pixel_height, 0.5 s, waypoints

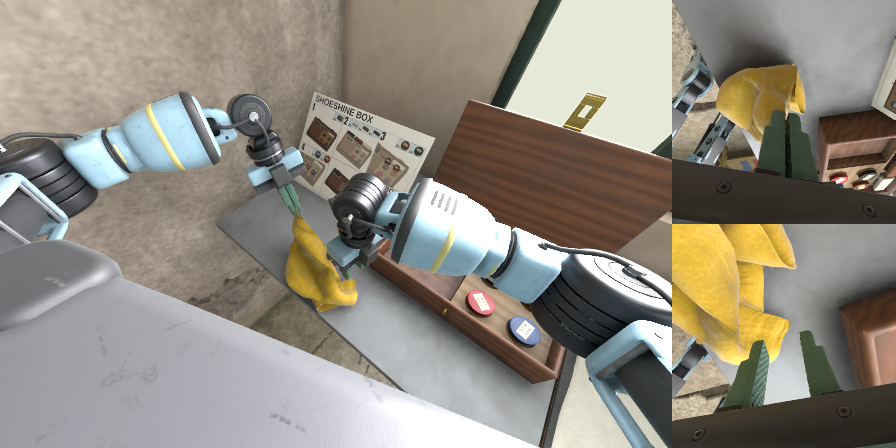R 38 491 283, 0 100 0, 75 0 66, 30. L -93 412 393, 31 93 -22, 86 -17 49, 2. Base. Head 20 50. Camera 562, 0 77 64, 100 0 0

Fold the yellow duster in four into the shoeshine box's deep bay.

R352270061500495500496 L294207150499500500498 B500500500
